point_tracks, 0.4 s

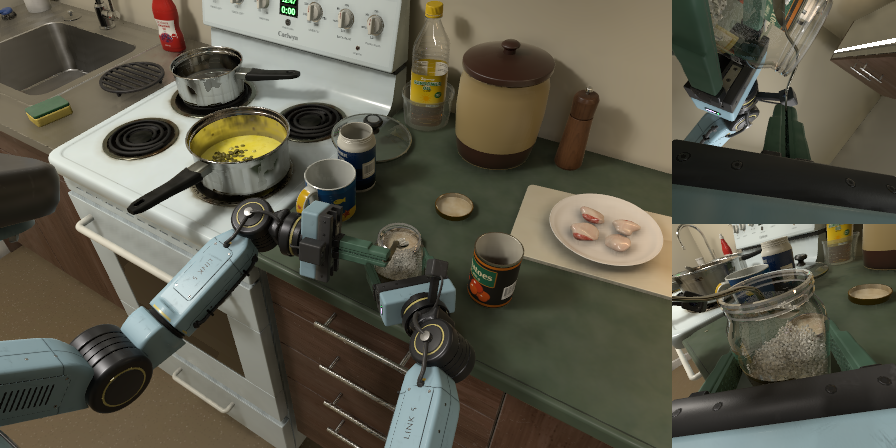R 102 62 905, -21 -54 82, 98 -18 13, 85. L 66 48 796, 92 22 -33, 6 -90 -44, 1. Camera 700, -5 -74 -67
0: (419.6, 307.4, 0.806)
1: (365.3, 265.8, 0.898)
2: (425.5, 254.0, 0.911)
10: (306.3, 236.9, 0.835)
11: (380.4, 249.4, 0.791)
12: (379.0, 261.8, 0.800)

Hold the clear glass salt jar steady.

0: (419.7, 307.3, 0.806)
1: (370.1, 264.9, 0.899)
2: (420.9, 254.9, 0.910)
10: (306.9, 233.6, 0.834)
11: (381.2, 246.0, 0.791)
12: (379.6, 258.2, 0.799)
